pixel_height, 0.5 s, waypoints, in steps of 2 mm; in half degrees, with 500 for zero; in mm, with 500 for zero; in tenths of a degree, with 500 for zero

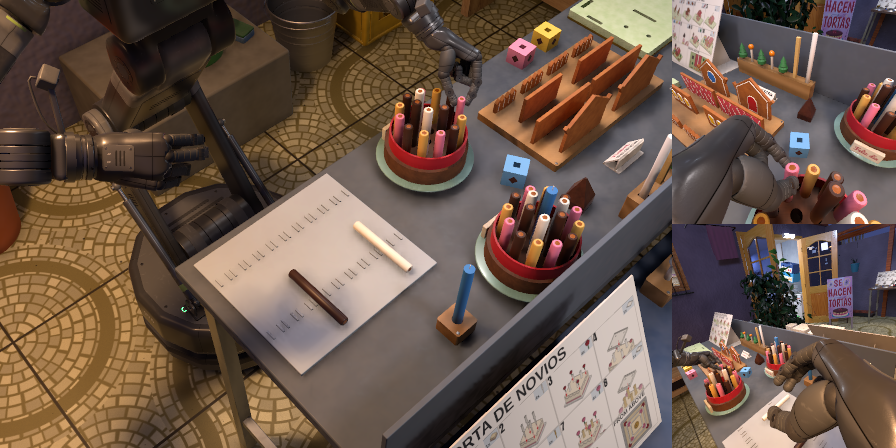R -215 775 749, 47 61 64, 88 -28 -37, 24, tips 15 27 124, 23 66 126, 7 66 125, -10 40 66, -21 39 60. L 235 982 1067, 3 79 -61, -100 -2 -7, 3, tips 16 -34 124, 16 -59 125, 6 -45 63, -10 -43 56, -21 -39 52. Base. Camera 1932, 0 79 62, 100 0 0

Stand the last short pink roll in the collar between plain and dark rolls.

R186144578t500500500i500500500m500499500l500500500 L459105467500500500497t500491497i501508497m500501500r500501500l500499500 B500500500
